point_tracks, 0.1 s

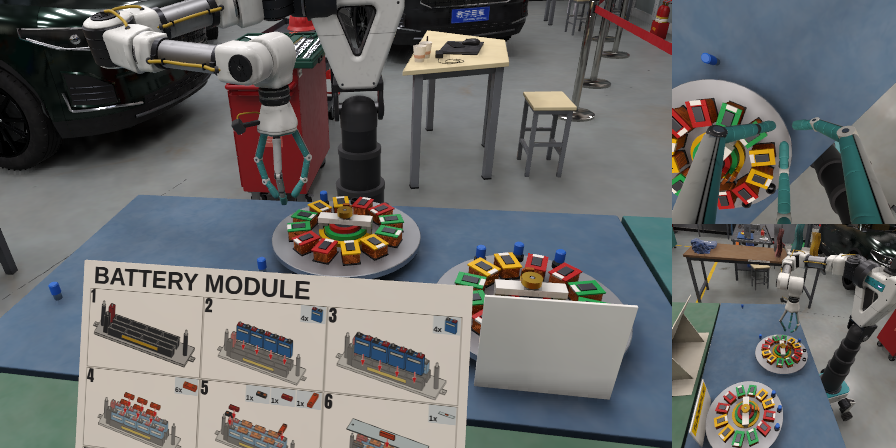R -110 -62 1112, 4 87 50, 1 -50 87, 30, tips 0 -21 200, 19 10 200, -19 11 199. Base. Camera 573, -4 -87 -49
0: (278.4, 141.1, 1.052)
1: (282.8, 199.3, 1.090)
2: (284.9, 188.9, 1.134)
3: (0.000, -0.021, 0.200)
4: (0.019, 0.010, 0.200)
5: (-0.019, 0.011, 0.199)
base: (0.000, 0.000, 0.000)

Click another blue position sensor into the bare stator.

0: (242.5, 151.5, 1.023)
1: (244.4, 210.9, 1.061)
2: (254.9, 200.1, 1.102)
3: (0.000, -0.021, 0.199)
4: (0.019, 0.010, 0.199)
